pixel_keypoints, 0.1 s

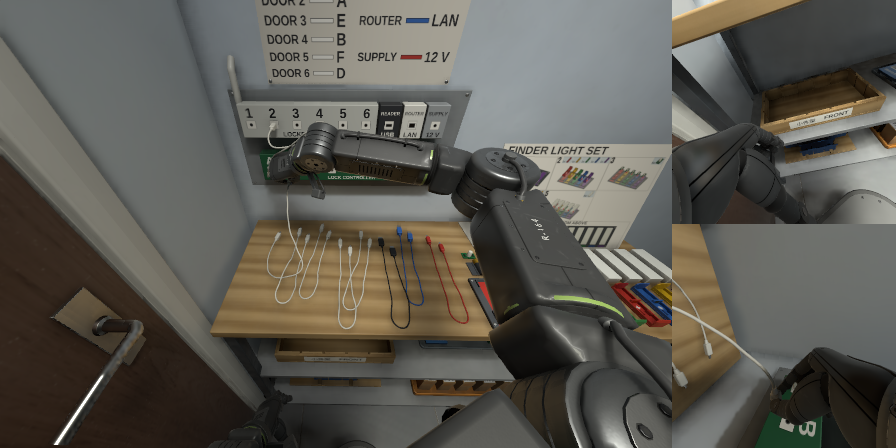R -123 -113 599, 1 9 100, -100 0 1, 1, tips 13 30 104, 13 49 105, 6 38 53, -9 36 47, -18 35 43. L -103 442 505, 39 76 53, 28 45 -85, 81, tips 13 10 103, 18 -89 104, 3 -90 105, -11 -90 102, -24 -88 86. Base. Head -24 40. Camera 1325, 0 -76 -64

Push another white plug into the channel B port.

R440401505456427504451427504t502511496i501490497m500500500r500500500l500500500 L423768501 B500500500 E500500
